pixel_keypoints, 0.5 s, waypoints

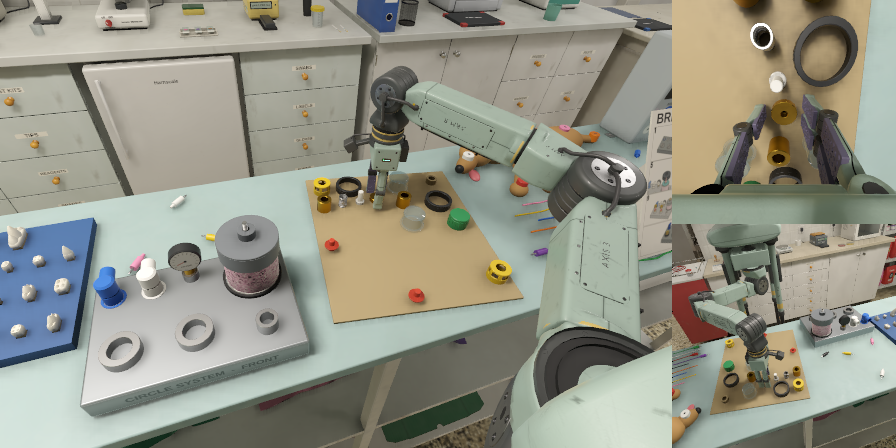R 94 -69 843, -5 72 69, 2 -69 72, 46. Base. Camera 558, 5 -72 -69

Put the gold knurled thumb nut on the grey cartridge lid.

R547387500541464509539445491
